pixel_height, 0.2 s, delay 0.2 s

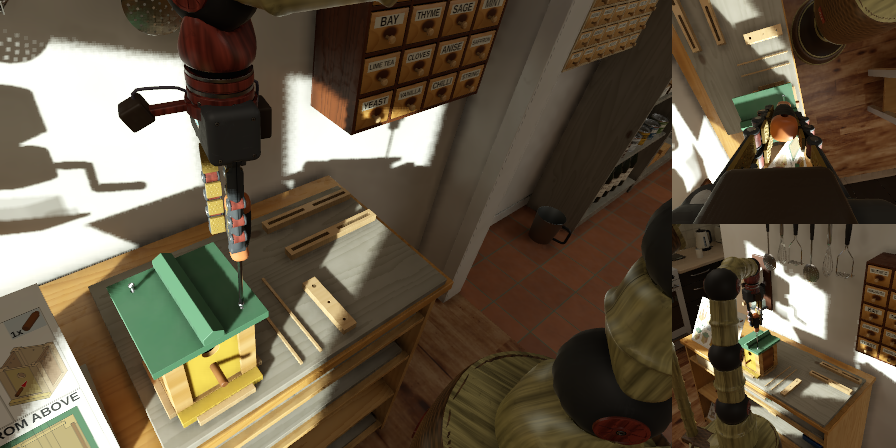R -93 377 394, 0 100 -1, 44 -1 -90, 31. Base. Camera 739, 7 67 74, 100 -10 0

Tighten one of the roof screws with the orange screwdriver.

R230227359501547500469 B500500500
